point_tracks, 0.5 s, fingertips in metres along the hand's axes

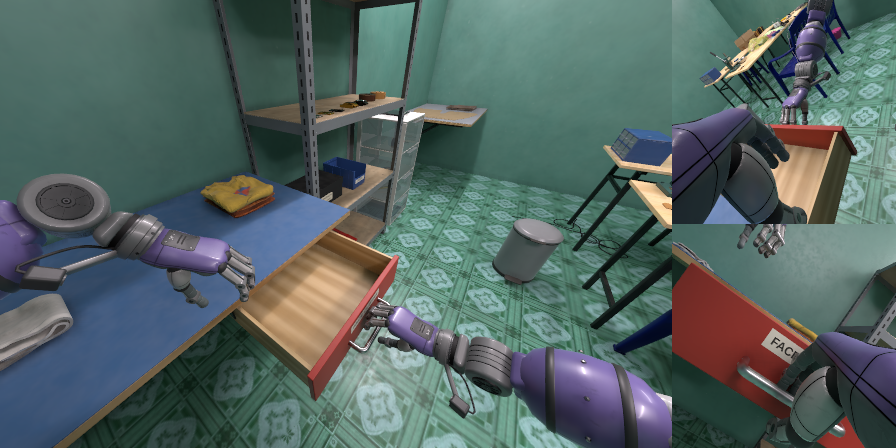R 96 257 530, -50 43 75, -64 -77 2, 30, tips 15 25 124, 21 70 125, 4 70 125, -12 72 122. L -193 124 383, 10 80 59, -98 20 -9, 54, tips 15 -12 124, 22 -81 125, 4 -81 125, -13 -82 122. Base. Head -17 36. Camera 1201, 0 -81 -58
0: (414.3, 327.6, 0.440)
1: (382.2, 339.9, 0.530)
2: (368.7, 323.5, 0.530)
3 thumb: (0.015, 0.025, 0.124)
4 index: (0.021, 0.070, 0.125)
5 middle: (0.004, 0.070, 0.125)
6 ring: (-0.012, 0.072, 0.122)
10: (187.3, 243.6, 0.312)
11: (199.8, 300.8, 0.379)
12: (243.9, 291.0, 0.386)
13 thumb: (0.015, -0.012, 0.124)
14 index: (0.022, -0.081, 0.125)
15 middle: (0.004, -0.081, 0.125)
16 ring: (-0.013, -0.082, 0.122)
base: (0.000, 0.000, 0.000)
head: (-0.301, 0.621)

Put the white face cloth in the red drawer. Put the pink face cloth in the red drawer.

0: (430.4, 326.9, 0.413)
1: (394.1, 340.5, 0.502)
2: (378.9, 322.1, 0.503)
3 thumb: (0.015, 0.022, 0.124)
4 index: (0.021, 0.071, 0.125)
6 ring: (-0.013, 0.071, 0.121)
10: (187.3, 243.6, 0.311)
11: (199.7, 300.8, 0.379)
12: (244.0, 290.9, 0.386)
14 index: (0.021, -0.081, 0.125)
